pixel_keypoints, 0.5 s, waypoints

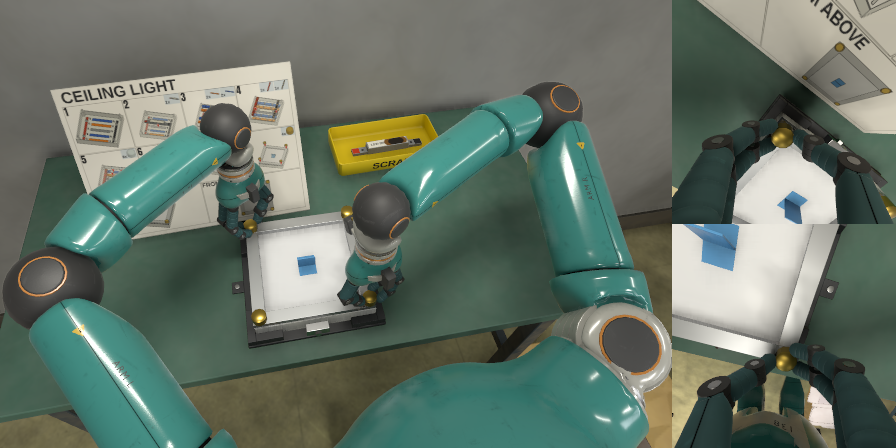R 55 120 736, 0 58 81, 87 -40 29, 14, tips 0 -16 145, 12 14 146, -12 16 147. L -162 -2 824, -1 58 82, 69 -59 43, 15, tips 0 17 145, 12 -15 146, -12 -15 147. Base. Camera 738, 1 -59 -81

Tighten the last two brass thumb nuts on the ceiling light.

R537550500527600511537609489t500515494i500489496m500489496 L403436499419501488410497510t500484493i500510496m500512496
